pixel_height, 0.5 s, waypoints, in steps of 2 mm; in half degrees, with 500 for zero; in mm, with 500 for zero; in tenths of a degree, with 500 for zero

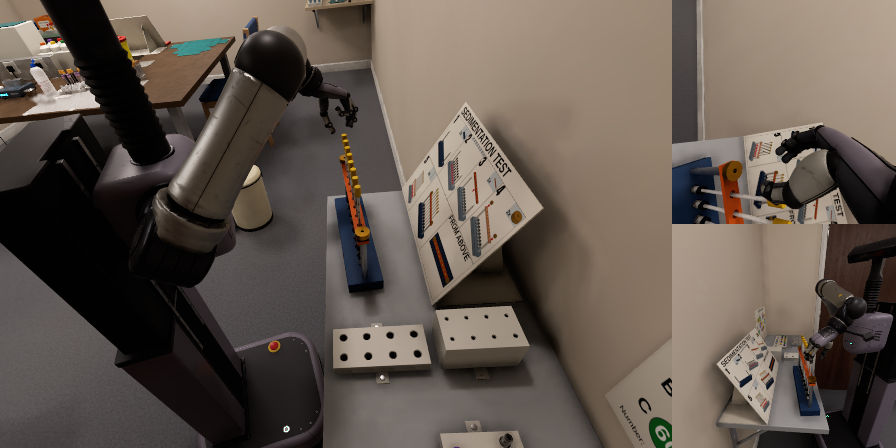R -23 375 764, 17 96 -22, 86 -3 52, 35, tips 12 16 104, 20 63 105, 5 63 105, -8 34 56. Base. Camera 1437, -6 67 74, 100 9 0

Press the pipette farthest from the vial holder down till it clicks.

R339117545522543509499t500500500i500500500m500500500r500500500 B500500500
